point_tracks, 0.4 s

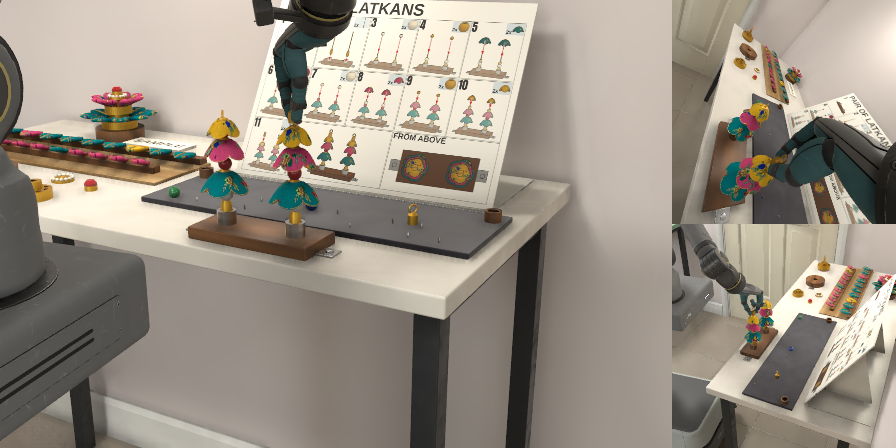R -48 -128 967, -1 94 35, -37 -32 87, 2, tips 13 30 104, 13 51 105, 5 37 58. Camera 344, 0 -95 -31
0: (291.5, 2.0, 0.926)
1: (295.9, 112.6, 0.958)
2: (289.7, 108.6, 0.977)
3: (0.013, 0.030, 0.104)
4: (0.013, 0.051, 0.105)
5: (0.005, 0.037, 0.058)

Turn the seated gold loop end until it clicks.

0: (291.6, 2.0, 0.926)
1: (296.0, 112.7, 0.958)
2: (289.7, 108.6, 0.977)
3: (0.013, 0.029, 0.104)
4: (0.013, 0.052, 0.106)
